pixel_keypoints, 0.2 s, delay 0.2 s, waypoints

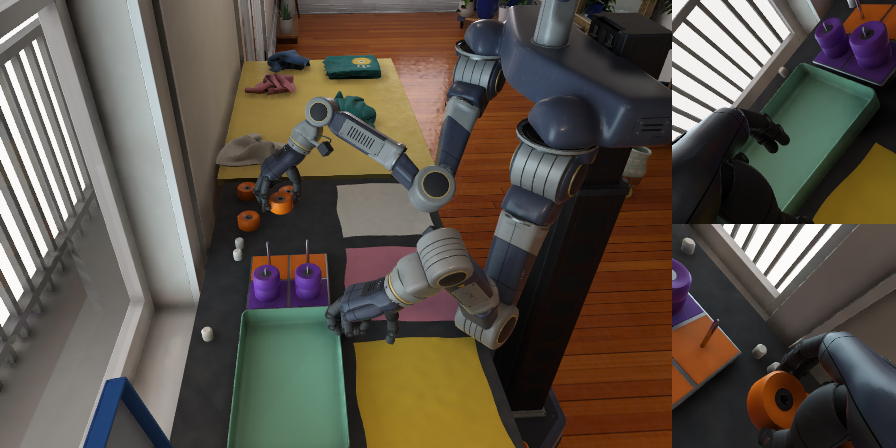R -133 -56 1271, 0 80 60, -94 21 -28, 50, tips 15 14 124, 24 79 125, 6 79 125, -10 43 56, -22 42 51. L 50 185 915, 0 80 60, 96 18 -23, 75, tips 14 -2 124, 24 -91 126, 6 -92 125, -10 -40 66, -21 -39 60. Base. Camera 848, 0 -80 -60

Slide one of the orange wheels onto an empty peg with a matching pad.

R436409473451472473428478476t502518497i499491499m500491498r500499500l501500500 L530582500552666501503649500t500500500i500500500m500500500r500500500l500499500 B500500500
